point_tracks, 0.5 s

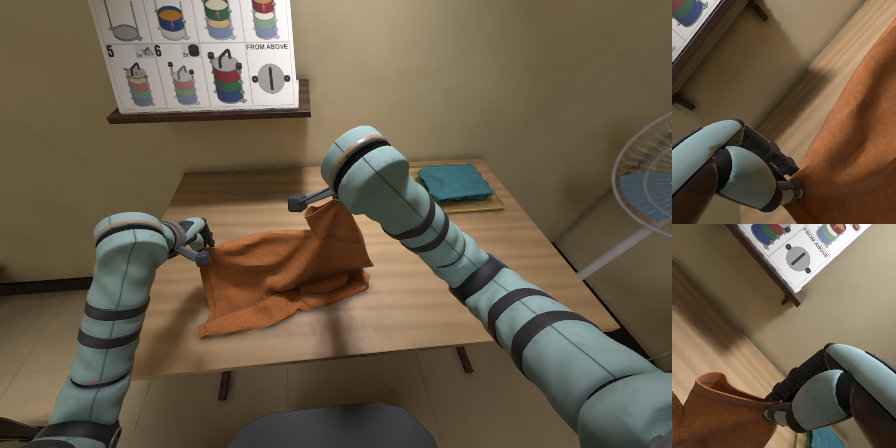R 5 -52 468, -3 49 87, -8 -87 49, 0, tips 14 33 105, 18 41 105, 4 40 106. L -281 51 554, -2 58 81, 6 81 -58, 0, tips 12 -31 105, 19 -43 106, 2 -42 106. Base. Head -5 42. Camera 1384, 1 -66 -75
0: (340.4, 145.8, 0.363)
1: (338.0, 199.4, 0.463)
2: (337.1, 190.6, 0.472)
3: (0.014, 0.033, 0.105)
4: (0.018, 0.041, 0.105)
5: (0.004, 0.040, 0.106)
10: (180.5, 212.9, 0.456)
11: (205.8, 250.5, 0.548)
12: (207.9, 242.6, 0.560)
13: (0.012, -0.031, 0.105)
14: (0.019, -0.043, 0.106)
15: (0.002, -0.042, 0.106)
base: (0.000, 0.000, 0.000)
head: (-0.088, 0.733)

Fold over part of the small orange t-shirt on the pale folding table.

0: (344.7, 144.2, 0.349)
1: (341.2, 200.1, 0.448)
2: (340.2, 191.0, 0.458)
3: (0.014, 0.045, 0.100)
4: (0.017, 0.035, 0.103)
5: (0.004, 0.034, 0.103)
10: (148.3, 210.1, 0.406)
11: (182.4, 250.6, 0.500)
12: (184.9, 241.8, 0.511)
13: (0.015, -0.053, 0.096)
14: (0.016, -0.027, 0.098)
15: (0.004, -0.034, 0.101)
